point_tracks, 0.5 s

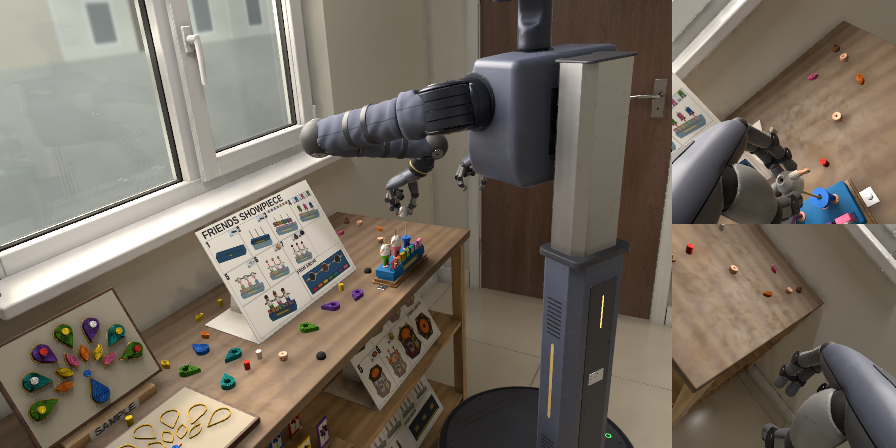R 456 -126 1789, 10 93 36, -97 1 25, 37, tips 15 21 124, 24 73 125, 6 73 125, -10 40 66, -21 40 59. L 195 -41 1538, 9 93 36, 84 12 -53, 19, tips 15 -29 124, 24 -63 125, 6 -64 125, -10 -43 56, -22 -42 51. Base. Camera 1443, -10 -93 -36
0: (471.4, 150.1, 1.745)
1: (480.6, 185.0, 1.781)
2: (462.9, 185.4, 1.796)
3: (0.015, 0.021, 0.124)
4: (0.024, 0.073, 0.125)
5: (0.006, 0.073, 0.125)
6: (-0.010, 0.040, 0.066)
7: (-0.021, 0.040, 0.059)
10: (400.8, 168.2, 1.495)
11: (409.0, 209.3, 1.528)
12: (396.7, 207.8, 1.549)
13: (0.015, -0.029, 0.124)
14: (0.024, -0.063, 0.125)
15: (0.006, -0.064, 0.125)
16: (-0.010, -0.043, 0.056)
17: (-0.022, -0.042, 0.051)
base: (0.000, 0.000, 0.000)

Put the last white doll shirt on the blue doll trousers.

0: (471.3, 150.1, 1.745)
1: (480.5, 185.0, 1.781)
2: (462.8, 185.4, 1.796)
3: (0.016, 0.021, 0.124)
10: (402.0, 172.3, 1.498)
11: (407.7, 213.1, 1.533)
12: (400.0, 212.2, 1.546)
13: (0.016, -0.036, 0.123)
14: (0.023, -0.061, 0.125)
15: (0.006, -0.060, 0.124)
16: (-0.010, -0.043, 0.058)
17: (-0.021, -0.041, 0.052)
